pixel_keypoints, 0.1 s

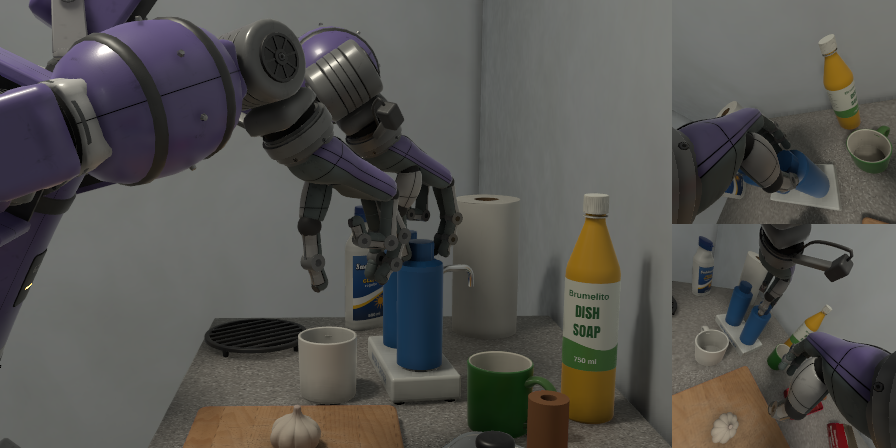R 13 47 785, 1 99 17, 85 -10 51, 50, tips 15 14 124, 24 79 125, 6 79 125, -10 40 66. L 103 27 967, 1 99 16, -82 10 -57, 38, tips 15 -20 125, 24 -73 125, 6 -73 126, -10 -40 66. Base. Camera 371, -1 -99 -17

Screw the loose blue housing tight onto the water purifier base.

R511387500479579499544564502t500500500i500500500m499501500r500500500 L585383499574539495592528504t500495500i500504500m500505500r500500500
